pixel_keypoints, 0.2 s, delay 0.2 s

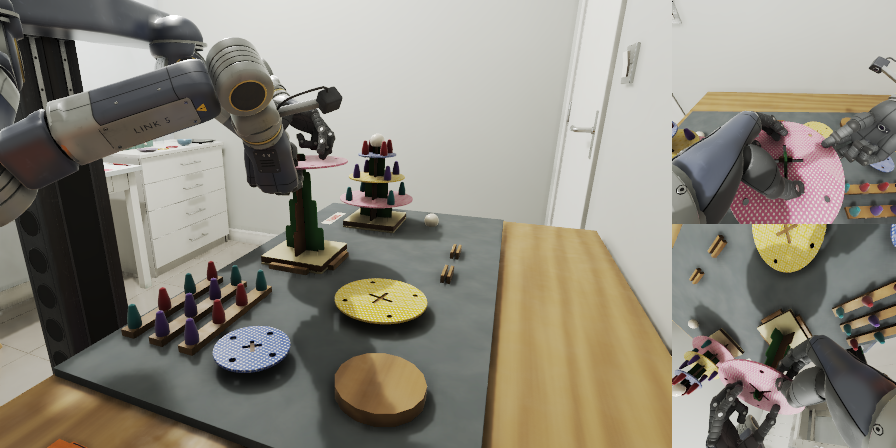R -73 -99 702, 9 -18 98, 5 98 18, 0, tips 15 43 122, 23 56 124, 4 56 124, -10 43 56, -22 41 51. L -70 -137 778, -2 92 -38, -99 4 15, 72, tips 15 -3 125, 24 -90 126, 6 -90 126, -10 -40 66, -21 -39 59. Base. Camera 326, 0 -95 -30

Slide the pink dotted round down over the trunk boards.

R442440510457422508458439508t503531481i498485493m501486493r500500500l501499501 L467332506438411507489407506t499504499i500497500m500496500r500500500l501500500 B500500500
